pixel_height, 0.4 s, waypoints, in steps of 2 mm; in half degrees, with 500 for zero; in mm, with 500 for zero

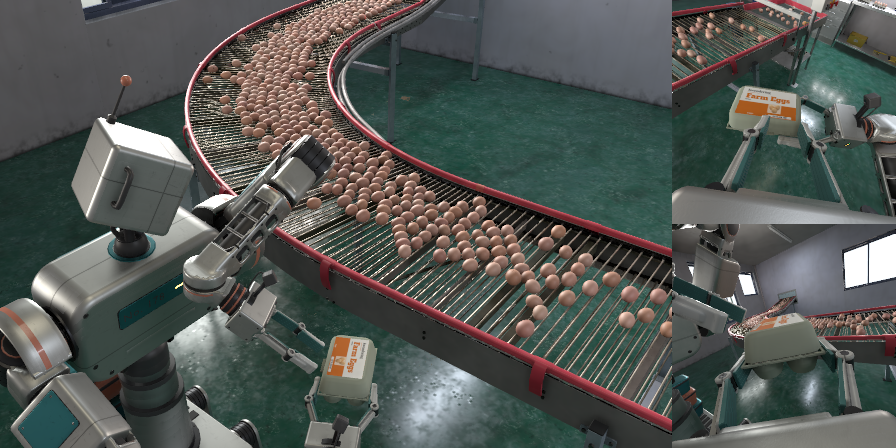R 1 1027 990, 17 0 99, 99 1 -17, 103. L -68 951 1012, 77 61 -17, -22 1 -98, 49. Camera 2061, -1 53 84, 100 2 0

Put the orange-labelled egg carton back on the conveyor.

R344387517500500500495 L318339562508536505526
